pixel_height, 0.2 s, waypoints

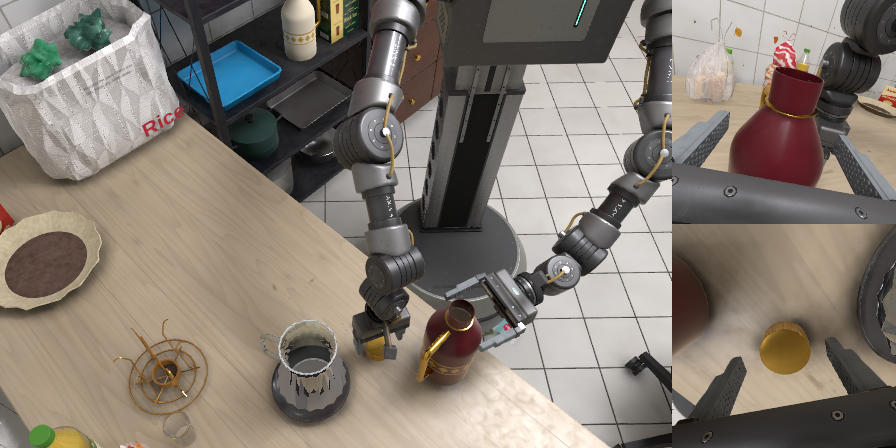R 78 1106 504, 0 100 0, -94 0 -35, 84. L 242 959 481, -90 8 -42, -43 0 90, 110. Camera 1151, -1 80 60, 100 1 0

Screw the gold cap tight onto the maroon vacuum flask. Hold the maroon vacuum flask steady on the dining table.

R378344025500500500488 L456324190500499500500
